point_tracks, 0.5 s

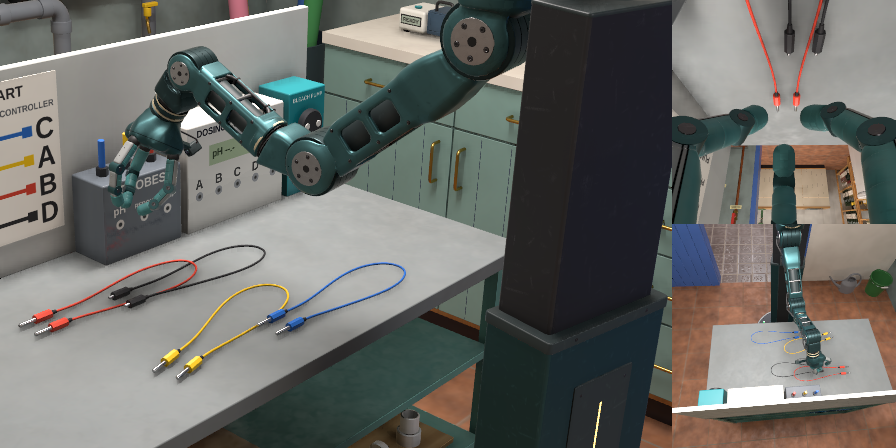R -335 -37 1821, -36 93 -2, 38 13 -91, 30, tips 0 -23 152, 20 12 153, -20 12 153. Base. Camera 849, 4 -92 -39
0: (156.2, 131.6, 1.823)
1: (125.9, 198.5, 1.844)
2: (132.5, 202.0, 1.798)
3: (0.000, -0.023, 0.152)
4: (0.020, 0.012, 0.153)
5: (-0.020, 0.012, 0.153)
base: (0.000, 0.000, 0.000)

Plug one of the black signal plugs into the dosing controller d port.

0: (157.3, 159.1, 1.842)
1: (127.3, 225.0, 1.863)
2: (133.9, 229.2, 1.817)
4: (0.021, 0.012, 0.153)
5: (-0.021, 0.012, 0.153)
